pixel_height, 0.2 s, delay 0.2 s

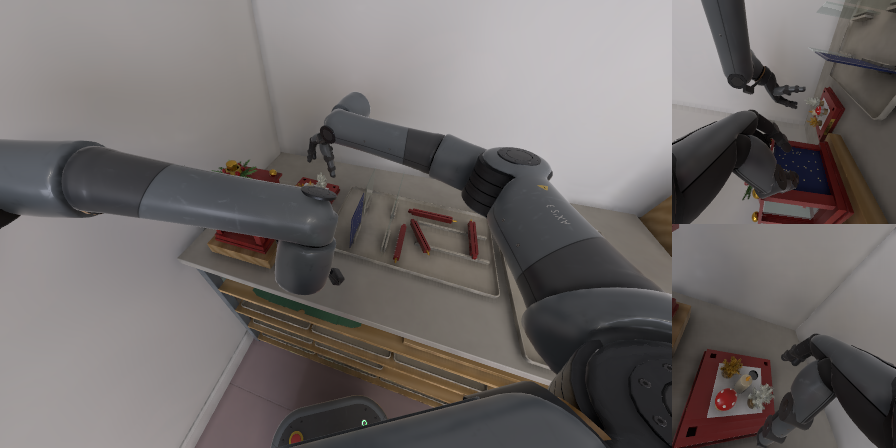R -47 393 638, -4 100 2, -61 -4 79, 96, tips 17 -13 122, 29 101 125, 6 106 125, -13 40 67. L -114 354 353, -59 66 46, -29 35 -89, 17, tips 17 -23 124, 25 -69 125, 6 -44 75, -13 -40 67. Base. Camera 516, 0 72 69, 100 0 0

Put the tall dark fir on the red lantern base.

R337149182503501495471t500519502i498487500m500481500r500500499 L284218163500500500499t500500499i500500500m500500500r500501500
